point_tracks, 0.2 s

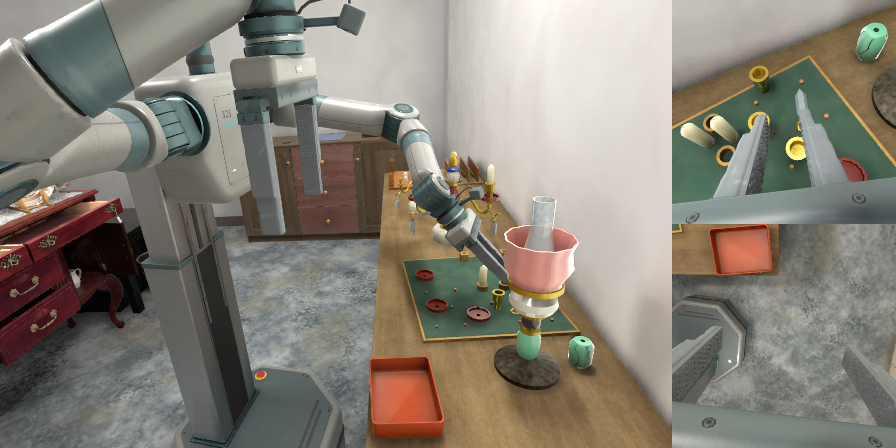R -50 -27 492, 9 92 37, -26 38 -89, 128. L 401 116 945, 68 73 -1, -41 37 -83, 32. Base. Camera 594, -9 -92 -37
0: (281.1, 99.8, 0.447)
1: (313.0, 183.5, 0.557)
2: (269.8, 224.0, 0.426)
10: (469.8, 234.7, 0.946)
11: (503.9, 277.2, 0.923)
12: (505.1, 266.8, 0.966)
base: (0.000, 0.000, 0.000)

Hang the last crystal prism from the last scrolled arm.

0: (281.2, 99.9, 0.447)
1: (313.0, 183.7, 0.557)
2: (269.8, 224.2, 0.426)
10: (473.6, 238.9, 0.938)
11: (508.2, 281.8, 0.915)
12: (509.3, 271.1, 0.958)
